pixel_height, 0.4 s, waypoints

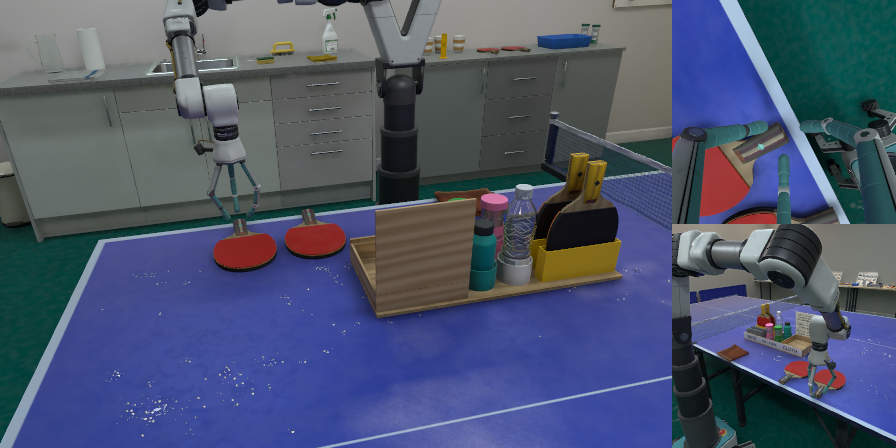R -280 536 1181, 0 100 0, 71 0 70, 48, tips 0 -31 199, 26 15 200, -26 15 200. Base. Camera 576, -2 44 90, 100 4 0

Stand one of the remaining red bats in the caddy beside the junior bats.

R237212041500499500499t500500500i499500500m501499500 B500500500
